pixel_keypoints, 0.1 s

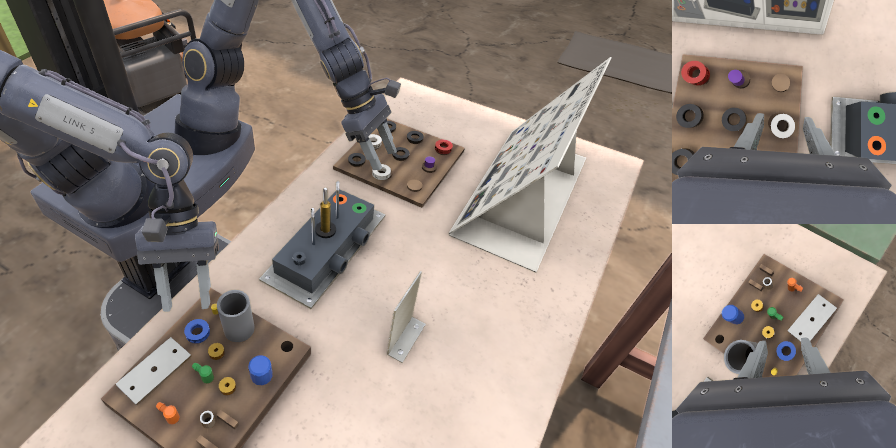R -233 120 812, 4 95 30, -100 6 -7, 48. L 104 -148 1140, 41 79 46, -54 62 -58, 55. Base. Camera 806, 1 -68 -73

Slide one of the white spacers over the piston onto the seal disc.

R341504500373611500326615500 L525332508538418508554390507 B500500500
